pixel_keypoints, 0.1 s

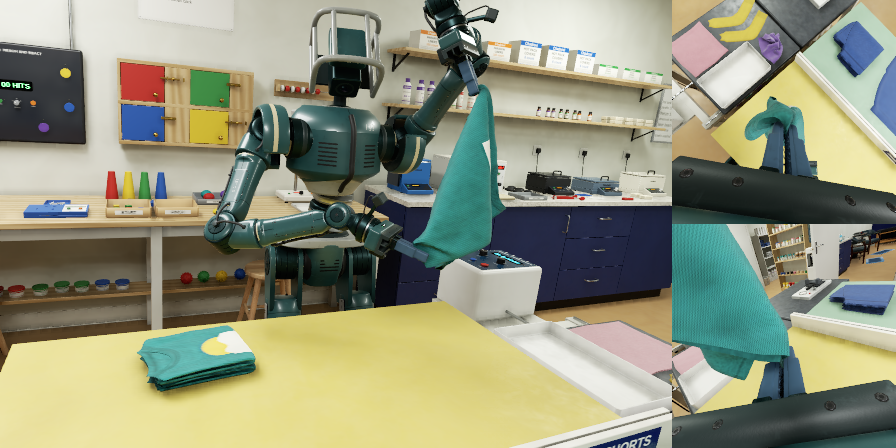R 191 69 1063, 86 41 -29, -39 19 -90, 3. L 301 -294 1057, 32 95 -4, -54 15 -83, 4. Base. Camera 1368, 8 -97 -23

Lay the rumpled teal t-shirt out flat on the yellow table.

R526494491573533492571535497 L622233516637308515641308509 B500500500
